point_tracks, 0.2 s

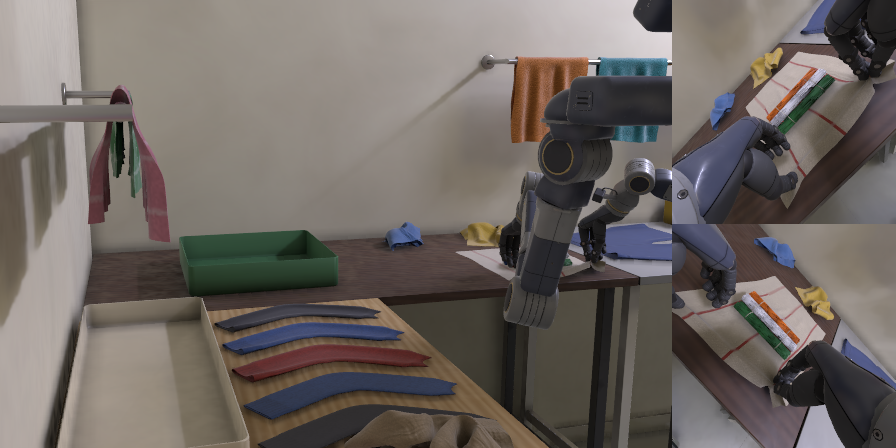R 631 82 1840, 2 99 16, -50 -13 86, 0, tips 16 41 125, 22 52 126, 8 49 126, -13 47 122, -28 49 110. L 452 100 1791, -1 98 21, 5 21 -98, 33, tips 14 -22 124, 22 -71 126, 4 -70 125, -13 -70 122, -28 -72 109. Base. Camera 468, 0 -98 -19
0: (593.2, 207.9, 1.820)
1: (594.7, 256.8, 1.831)
2: (588.2, 255.4, 1.849)
3: (0.016, 0.041, 0.125)
4: (0.022, 0.052, 0.126)
5: (0.008, 0.049, 0.126)
6: (-0.013, 0.047, 0.122)
7: (-0.028, 0.049, 0.110)
10: (526.7, 215.5, 1.766)
11: (527.0, 267.6, 1.765)
12: (520.4, 261.7, 1.817)
13: (0.014, -0.022, 0.124)
14: (0.022, -0.071, 0.126)
15: (0.004, -0.070, 0.125)
16: (-0.013, -0.070, 0.122)
17: (-0.028, -0.072, 0.109)
base: (0.000, 0.000, 0.000)

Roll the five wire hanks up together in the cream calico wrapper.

0: (593.2, 207.9, 1.821)
1: (594.7, 256.8, 1.832)
2: (588.2, 255.4, 1.849)
3: (0.020, 0.077, 0.105)
4: (0.019, 0.030, 0.116)
5: (0.005, 0.037, 0.120)
7: (-0.028, 0.050, 0.109)
10: (527.0, 216.2, 1.764)
11: (527.4, 268.2, 1.765)
12: (521.0, 262.4, 1.815)
13: (0.015, -0.024, 0.124)
14: (0.021, -0.070, 0.126)
15: (0.004, -0.069, 0.126)
